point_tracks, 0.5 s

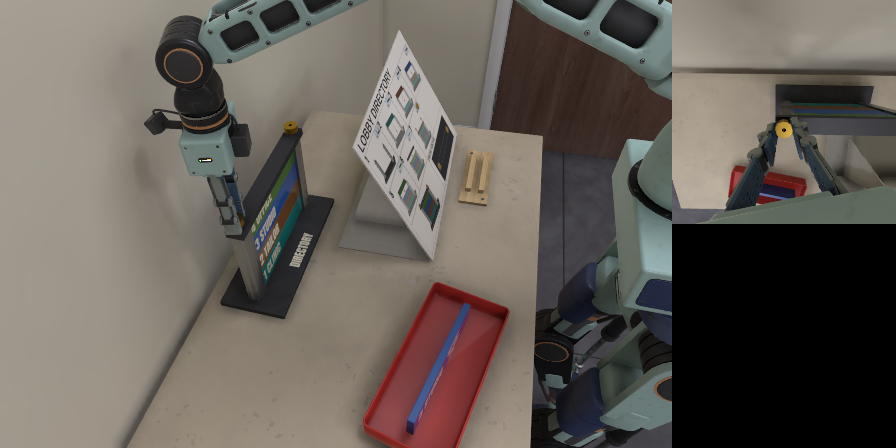R -163 -14 835, 6 69 72, 1 -72 69, 25. Base. Camera 812, -7 -69 -72
0: (215.7, 155.3, 0.748)
1: (230.3, 224.6, 0.819)
2: (234.4, 204.6, 0.850)
base: (0.000, 0.000, 0.000)

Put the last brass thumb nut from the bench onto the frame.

0: (216.2, 156.2, 0.750)
1: (227.3, 217.0, 0.834)
2: (239.7, 213.2, 0.838)
